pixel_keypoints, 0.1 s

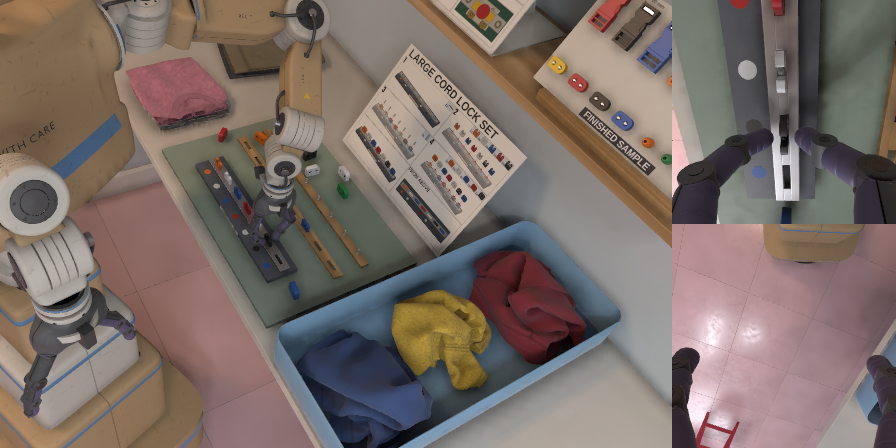R -324 184 849, -15 64 75, 63 -53 57, 126, tips 0 -74 146, 0 74 147. L -144 27 1416, -19 66 73, 84 -28 47, 16, tips 0 17 146, 0 -16 147. Base. Camera 1153, 14 -64 -75

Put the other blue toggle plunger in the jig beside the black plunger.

R233637500197770500293659500 L440457498442511499424519497t500501500i500499500 B500500500
